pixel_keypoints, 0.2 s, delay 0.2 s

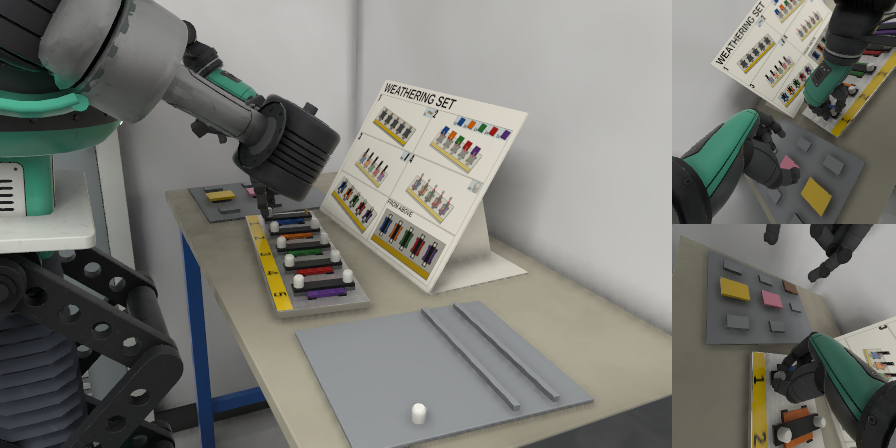R -130 -30 1128, 0 94 35, 25 -34 91, 4, tips 16 32 124, 16 58 126, 7 45 66, -10 42 59, -21 41 53. L -196 -176 1192, 0 94 35, -99 -4 10, 35, tips 15 -12 124, 15 -81 126, 7 -43 74, -10 -40 66, -21 -39 60. Base. Camera 413, 0 -94 -35

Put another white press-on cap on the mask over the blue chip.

R429384499429478497434471501t500498500i500503500m500500500r500500500l500501499 L400280500389369500418370500t500500500m500500500r500500499l500500500 B500500500
